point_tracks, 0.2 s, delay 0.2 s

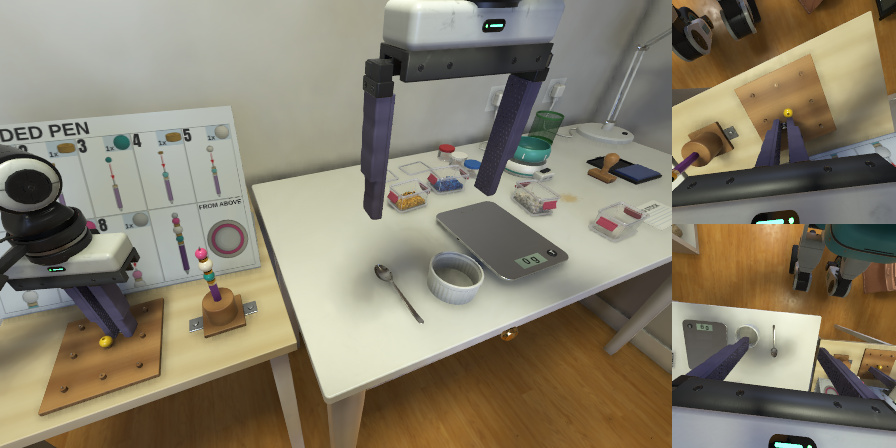R 103 -34 328, 0 79 61, -95 20 -25, 128. L -331 158 474, 0 79 61, -99 7 -9, 12. Base. Camera 1197, 0 -79 -61
0: (460.4, 66.9, 0.255)
1: (489.4, 179.9, 0.347)
2: (368.2, 203.6, 0.310)
10: (80.3, 271.7, 0.401)
11: (108.8, 326.9, 0.473)
12: (130.8, 324.9, 0.476)
base: (0.000, 0.000, 0.000)

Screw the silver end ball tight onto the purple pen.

10: (69.0, 254.0, 0.382)
11: (101.5, 314.4, 0.454)
12: (122.6, 312.2, 0.457)
